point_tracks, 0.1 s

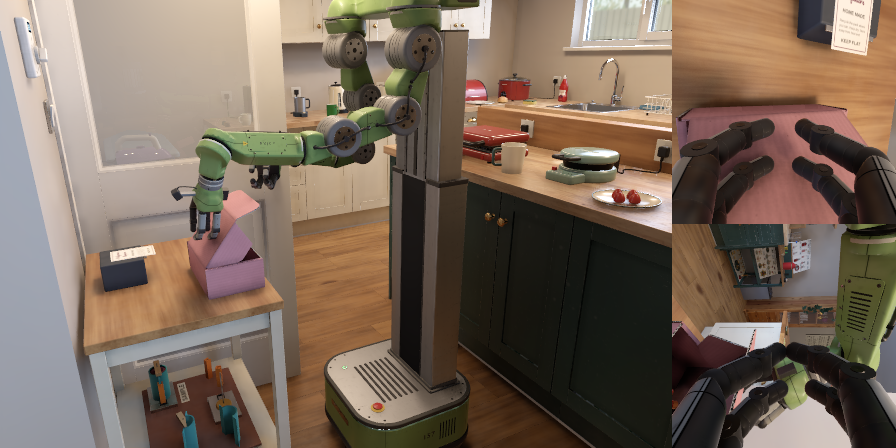R -206 -122 1365, -10 44 -89, -4 -90 -44, 0, tips 19 -5 147, 18 9 147, -18 26 146, -18 -4 147. L -350 19 1314, -28 78 56, -42 -63 66, 16, tips 19 16 147, 18 -16 146, -18 -16 147, -18 16 146. Base. Camera 1394, -3 -94 -33
0: (268.4, 163.1, 1.472)
1: (259.3, 181.3, 1.369)
2: (258.5, 174.4, 1.360)
3: (0.019, -0.005, 0.147)
4: (0.018, 0.009, 0.147)
5: (-0.018, 0.026, 0.146)
6: (-0.018, -0.004, 0.147)
10: (207.5, 192.9, 1.247)
11: (199.6, 225.8, 1.326)
12: (202.9, 234.6, 1.302)
13: (0.019, 0.016, 0.147)
14: (0.018, -0.016, 0.146)
15: (-0.018, -0.016, 0.147)
16: (-0.018, 0.016, 0.146)
base: (0.000, 0.000, 0.000)

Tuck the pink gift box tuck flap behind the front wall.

0: (268.5, 163.1, 1.472)
1: (259.3, 181.3, 1.369)
2: (258.5, 174.4, 1.360)
3: (0.019, -0.002, 0.145)
4: (0.018, 0.004, 0.145)
5: (-0.018, 0.023, 0.146)
6: (-0.018, -0.001, 0.145)
10: (207.1, 193.4, 1.245)
11: (199.1, 226.2, 1.325)
12: (202.5, 235.2, 1.301)
13: (0.018, 0.016, 0.147)
15: (-0.018, -0.018, 0.147)
